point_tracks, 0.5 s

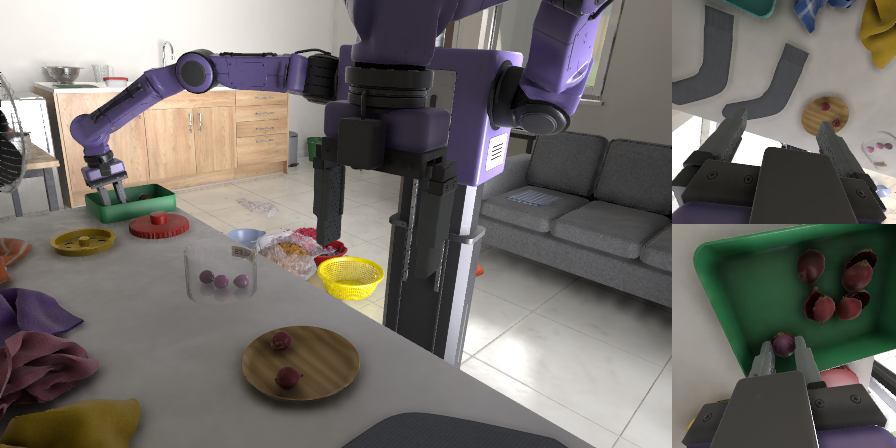R -600 -48 1257, 9 88 46, 73 -38 57, 29. L 36 18 418, -5 94 35, -81 -24 54, 94. Base. Camera 1234, 5 -94 -35
0: (100.8, 164.0, 1.201)
1: (106.1, 208.6, 1.243)
2: (124.1, 202.2, 1.271)
10: (385.4, 107.5, 0.376)
11: (324.3, 227.5, 0.448)
12: (432.2, 260.5, 0.387)
base: (0.000, 0.000, 0.000)

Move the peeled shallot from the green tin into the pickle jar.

0: (98.1, 141.8, 1.103)
1: (102.3, 191.2, 1.142)
2: (122.0, 185.7, 1.168)
10: (385.8, 107.4, 0.376)
11: (324.5, 227.4, 0.448)
12: (432.5, 260.4, 0.387)
